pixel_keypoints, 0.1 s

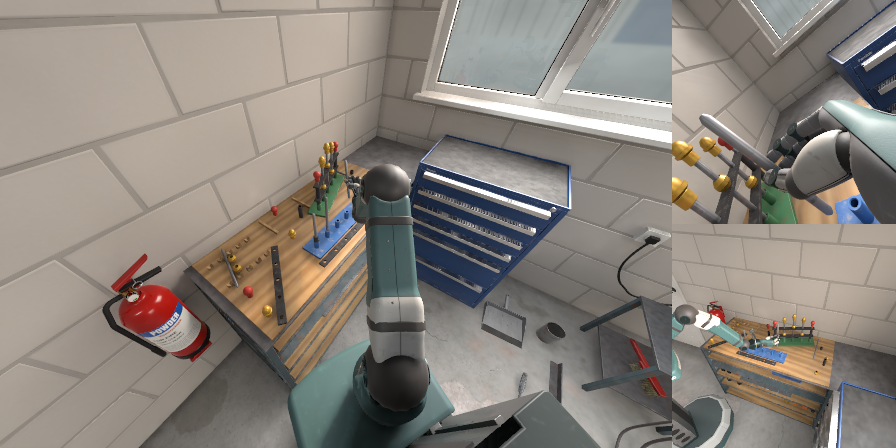R 58 -191 990, -61 -45 65, 79 -42 45, 5, tips 15 35 124, 25 55 125, 6 57 125. Base. Head -25 45. Camera 776, 0 -71 -71

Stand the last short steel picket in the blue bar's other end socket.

R537457531518439526520437519t504521492i498490496m499492496 B500500500
